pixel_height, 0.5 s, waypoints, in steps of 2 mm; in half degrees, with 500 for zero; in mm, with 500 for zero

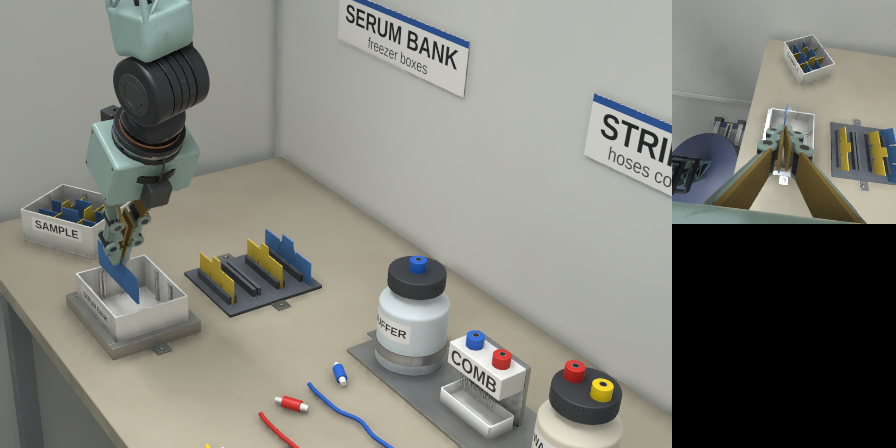R -281 714 1267, -27 88 38, 82 0 58, 1. Camera 1667, 2 46 89, 100 -4 0

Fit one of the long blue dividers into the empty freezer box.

R119264461500500500499
